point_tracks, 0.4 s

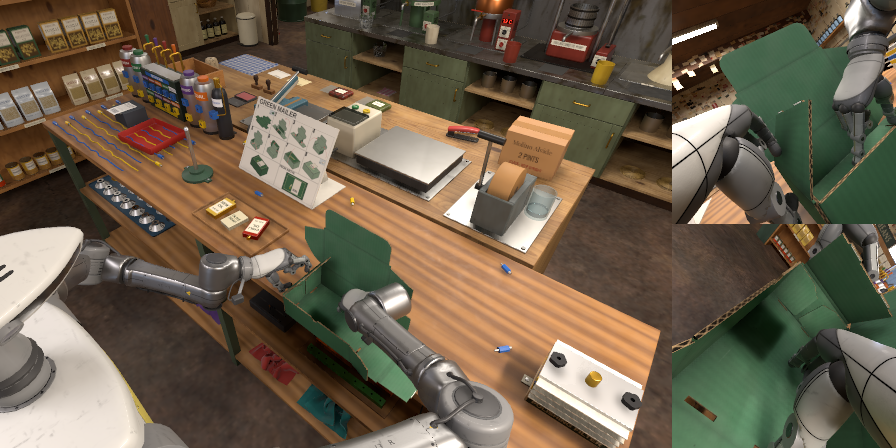R 58 265 1105, 15 61 77, -76 -43 49, 75, tips 9 -11 132, 16 114 133, 6 47 80, -11 43 72. L -101 151 1122, 55 49 68, -73 68 10, 31, tips 14 -19 122, 16 -84 123, 7 -47 80, -11 -44 72. Base. Camera 935, 0 -76 -65
0: (351.0, 299.9, 1.012)
1: (370.4, 330.3, 1.082)
2: (342.8, 311.2, 1.128)
3: (0.009, -0.011, 0.132)
4: (0.016, 0.114, 0.133)
5: (0.006, 0.047, 0.080)
6: (-0.011, 0.043, 0.072)
10: (269.9, 259.1, 1.040)
11: (291.9, 283.8, 1.125)
12: (305.1, 271.6, 1.119)
13: (0.014, -0.019, 0.122)
14: (0.016, -0.084, 0.123)
15: (0.007, -0.047, 0.080)
16: (-0.011, -0.044, 0.072)
base: (0.000, 0.000, 0.000)

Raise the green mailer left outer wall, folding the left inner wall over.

0: (350.6, 303.4, 1.021)
1: (367.6, 332.2, 1.093)
2: (344.3, 316.3, 1.132)
3: (0.010, -0.006, 0.134)
4: (0.021, 0.117, 0.132)
10: (278.6, 257.0, 1.047)
11: (293.8, 285.9, 1.127)
12: (309.5, 278.5, 1.119)
14: (0.016, -0.082, 0.124)
